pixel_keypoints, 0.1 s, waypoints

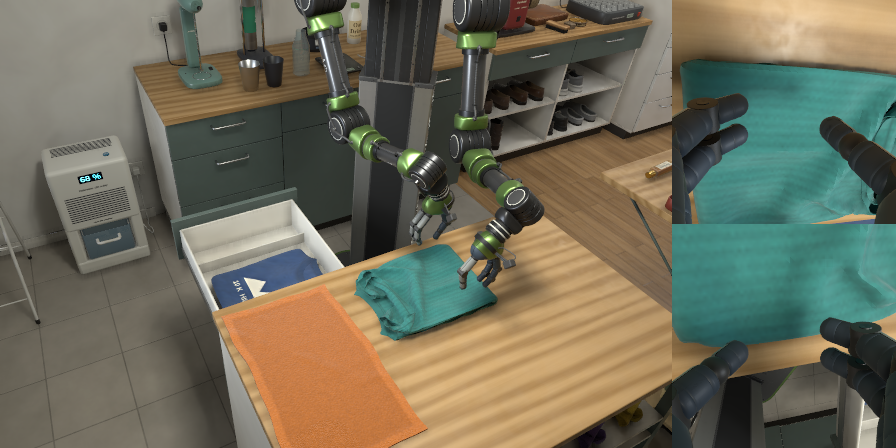R 260 36 1570, -17 82 55, -88 13 -46, 49, tips 0 -34 145, 12 33 146, -12 33 147. L 358 149 1426, -17 82 55, -87 14 -47, 49, tips 0 34 146, 12 -33 147, -12 -33 147. Base. Camera 1901, 2 -78 -62

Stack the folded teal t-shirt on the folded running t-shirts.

R617459514616507515595514513t500501500i500501500m500501500 L671519516644578514665571517t500500500i500499500m500498500 B500501500
